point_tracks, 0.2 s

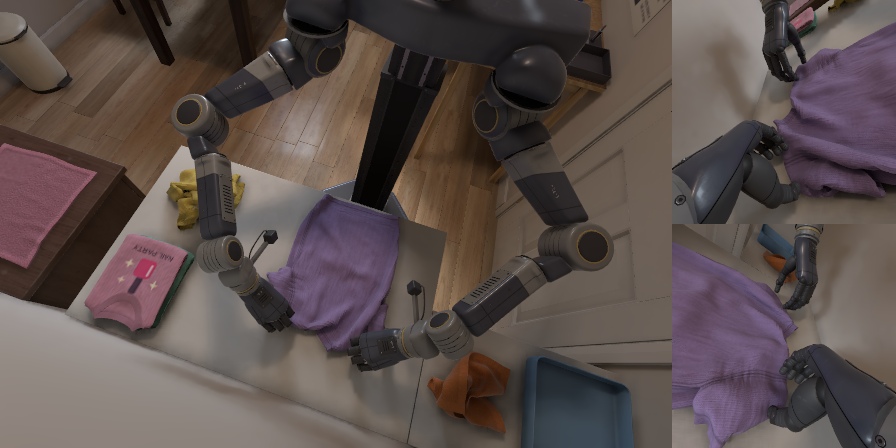R -148 206 777, -7 41 91, 74 64 -22, 48, tips 15 15 124, 21 78 125, 4 78 125, -12 79 122, -27 81 109. L 81 292 754, -8 41 91, 98 -13 14, 49, tips 15 -15 124, 21 -78 125, 4 -78 125, -13 -79 122, -27 -81 109. Base. Camera 1615, 7 -41 -91
0: (270.5, 296.1, 0.668)
1: (266.7, 295.8, 0.785)
2: (285.7, 314.7, 0.769)
3: (0.015, 0.015, 0.124)
4: (0.021, 0.078, 0.125)
5: (0.004, 0.078, 0.125)
6: (-0.012, 0.079, 0.122)
7: (-0.027, 0.081, 0.109)
10: (378.4, 339.1, 0.645)
11: (381.8, 340.0, 0.759)
12: (354.6, 345.1, 0.750)
13: (0.015, -0.015, 0.124)
14: (0.021, -0.078, 0.125)
15: (0.004, -0.078, 0.125)
16: (-0.013, -0.079, 0.122)
17: (-0.027, -0.081, 0.109)
base: (0.000, 0.000, 0.000)

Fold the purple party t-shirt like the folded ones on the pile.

0: (271.4, 297.4, 0.680)
1: (267.6, 297.0, 0.797)
2: (286.2, 315.5, 0.782)
4: (0.021, 0.079, 0.125)
7: (-0.027, 0.082, 0.109)
10: (376.8, 339.5, 0.659)
11: (380.5, 340.2, 0.773)
12: (353.8, 345.2, 0.763)
